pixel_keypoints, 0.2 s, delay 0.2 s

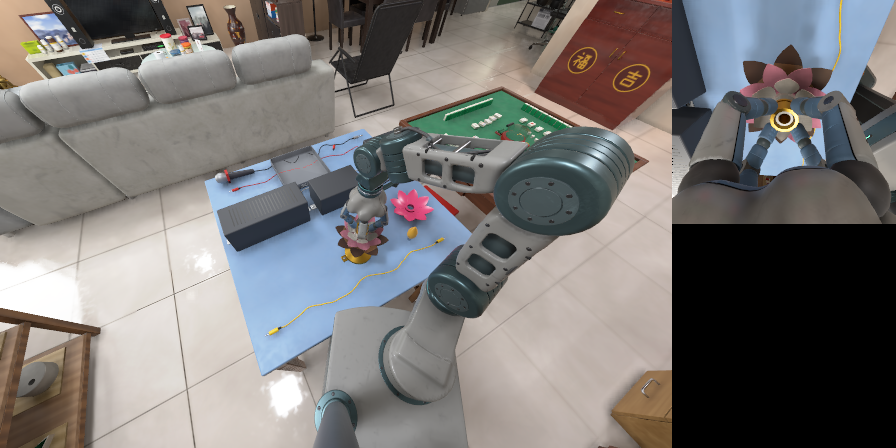R 82 5 686, 0 56 83, -19 81 -55, 32, tips 0 -25 157, 25 0 158, 0 26 157, -26 0 157. Base. Head 8 56. Camera 746, 0 -56 -83

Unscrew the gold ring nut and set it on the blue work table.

R530461491524492487528507499t500517492i476500488m500476489r522500489 B500500500 E499499
